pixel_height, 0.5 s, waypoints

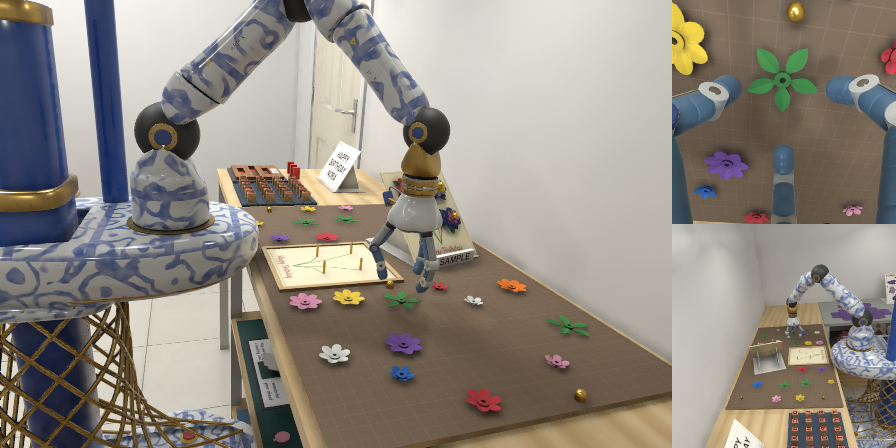R 151 335 743, 0 100 0, 100 0 -9, 68, tips 0 -42 147, 36 21 147, -36 21 147. Base. Camera 402, 2 32 95, 100 -7 0

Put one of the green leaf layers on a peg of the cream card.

R404295026500501500499t500500500i500500500m500500500 B500500500
